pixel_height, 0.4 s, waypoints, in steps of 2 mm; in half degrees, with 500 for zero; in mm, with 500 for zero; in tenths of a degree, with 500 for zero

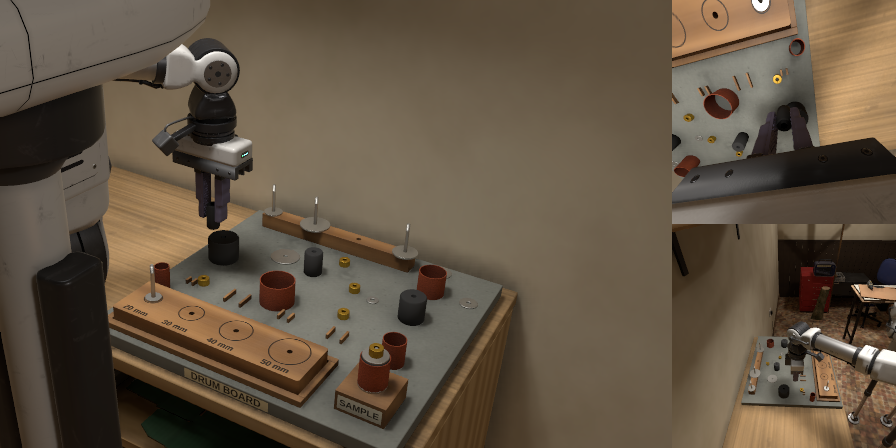R -152 520 1024, 0 100 1, -89 0 46, 19. Base. Camera 1455, 3 46 89, 100 -7 0

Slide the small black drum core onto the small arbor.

R149243472499500500496 B500500500
